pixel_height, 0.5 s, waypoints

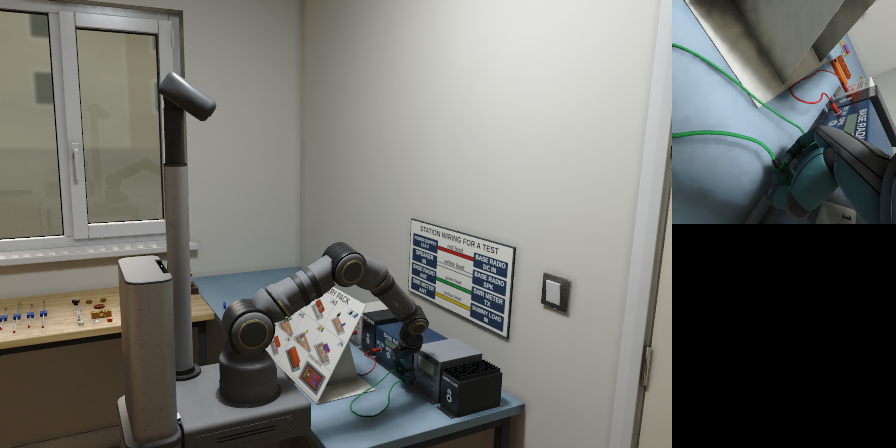R 219 726 1482, 30 95 -13, -45 26 86, 4, tips 15 27 90, 15 50 92, 6 37 53. Base. Camera 760, 0 18 98, 100 -2 0

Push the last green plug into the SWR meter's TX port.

R408381032501504499496t501508496i502490495m500500500 B500500500
